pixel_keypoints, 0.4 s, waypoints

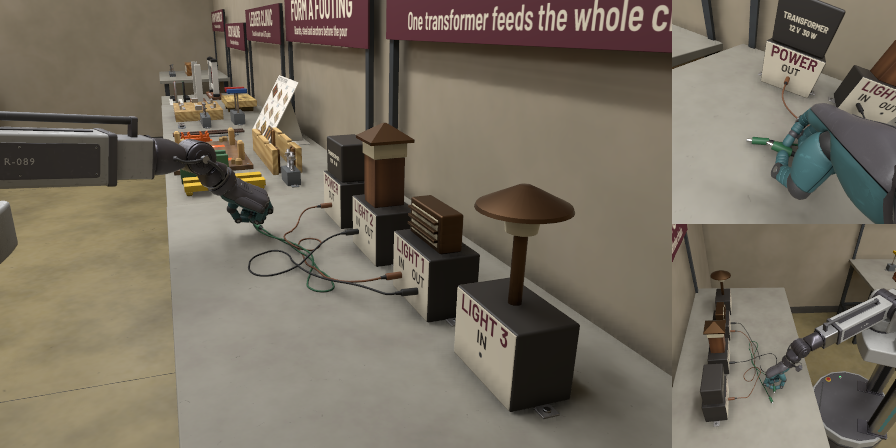R -194 -1 1338, -6 77 64, 98 -7 18, 0, tips 18 36 105, 19 57 104, 7 32 72, -8 28 66, -17 31 57. Base. Camera 1309, -2 -95 -33

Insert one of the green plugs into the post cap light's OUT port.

R420434458426499463434499457t500513491i503488492m500501498r499500498l500501499 B500500500
